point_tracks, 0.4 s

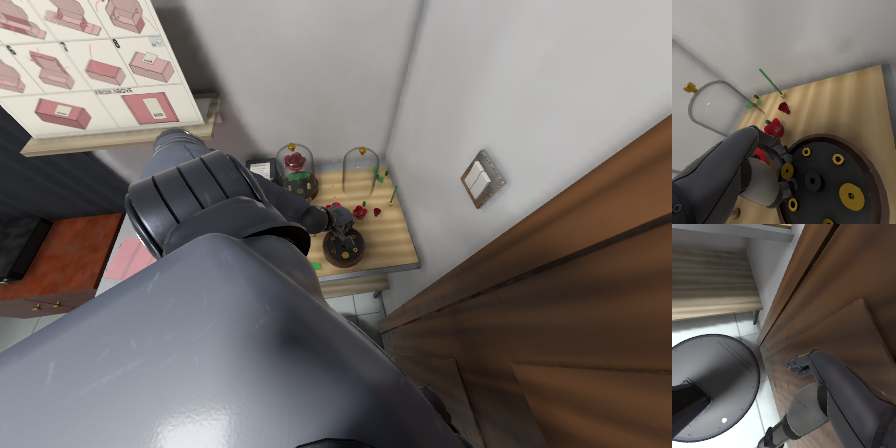R 183 473 570, -34 68 65, 60 -38 71, 96, tips 15 -12 123, 21 106 124, 4 106 125, -13 107 122, -28 104 102. L 22 25 770, 0 49 87, -65 66 -38, 22, tips 15 -28 125, 24 -65 126, 6 -66 125, -10 -41 66, -21 -39 59. Base. Head 51 60. Camera 1538, 0 -50 -87
0: (436.8, 401.4, 0.492)
1: (398.0, 432.9, 0.529)
2: (414.9, 388.6, 0.611)
3: (0.015, -0.012, 0.123)
4: (0.021, 0.106, 0.124)
5: (0.004, 0.106, 0.125)
6: (-0.013, 0.107, 0.122)
7: (-0.028, 0.104, 0.102)
10: (342.5, 211.4, 0.665)
11: (337.5, 234.4, 0.762)
12: (345.3, 226.1, 0.778)
13: (0.015, -0.028, 0.125)
14: (0.024, -0.065, 0.126)
15: (0.006, -0.066, 0.125)
16: (-0.010, -0.041, 0.066)
17: (-0.021, -0.039, 0.059)
base: (0.000, 0.000, 0.000)
head: (0.885, 1.051)

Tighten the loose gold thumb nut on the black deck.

0: (436.9, 401.5, 0.492)
1: (398.0, 433.0, 0.529)
2: (415.0, 388.7, 0.610)
10: (342.6, 211.5, 0.665)
11: (339.4, 232.5, 0.765)
12: (343.6, 228.1, 0.774)
13: (0.015, -0.030, 0.124)
14: (0.024, -0.061, 0.125)
15: (0.006, -0.059, 0.125)
16: (-0.010, -0.041, 0.065)
head: (0.883, 1.050)
